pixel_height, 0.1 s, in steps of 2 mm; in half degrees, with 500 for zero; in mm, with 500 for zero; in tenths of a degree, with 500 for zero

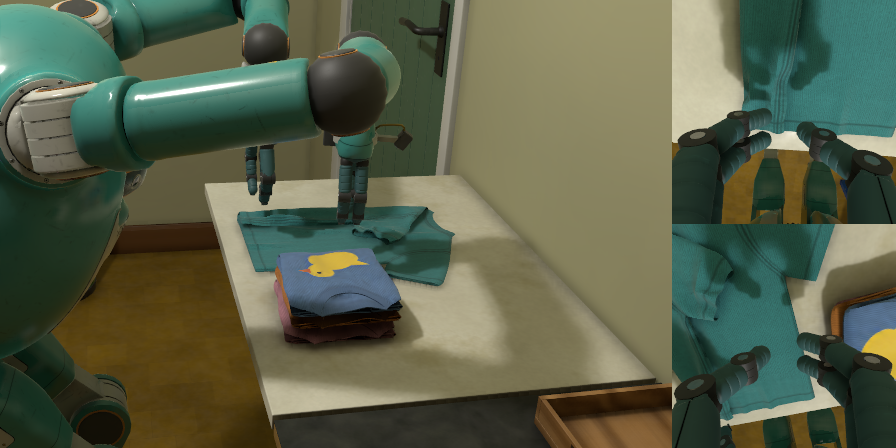R 53 547 1263, -1 100 0, 3 1 -100, 23, tips 0 -21 146, 12 19 147, -12 19 147. L -86 567 1366, 0 100 1, 25 1 -97, 21, tips 0 20 146, 12 -18 147, -12 -19 147. Base. Camera 1418, 2 41 91, 100 -6 0

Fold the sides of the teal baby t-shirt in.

R367212434500507500501t500500500i500500500m500500500 L262194425500500500499t500500500i500500500m500500500 B500500500
